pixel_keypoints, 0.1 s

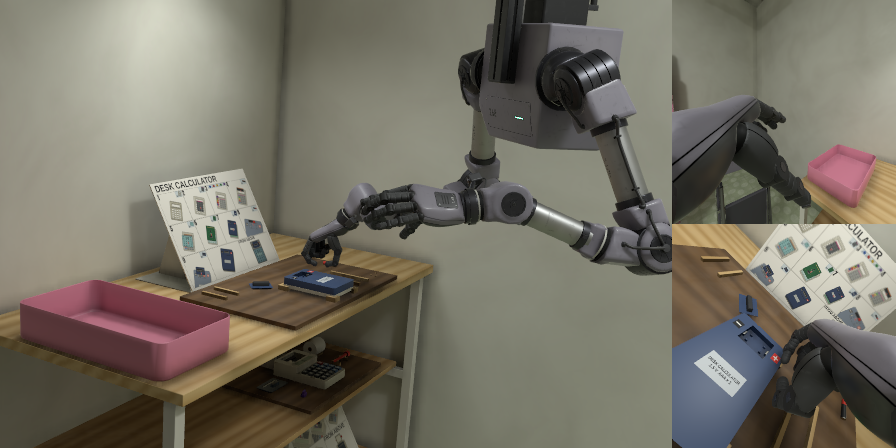R -40 116 2225, -6 97 21, -95 -13 29, 9, tips 15 29 108, 22 63 110, 5 43 74, -11 40 66, -27 37 60. L 93 -7 1502, -77 45 45, 63 43 65, 96, tips 15 12 123, 26 -105 124, 5 -106 125, -16 -106 122, -40 -102 103. Base. Camera 1433, 7 -97 -21

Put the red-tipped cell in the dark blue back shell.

R487491524490554525479553522t500501500i500499500m500500500r500500500l500500500 L603447500567513500530472500 B500500500
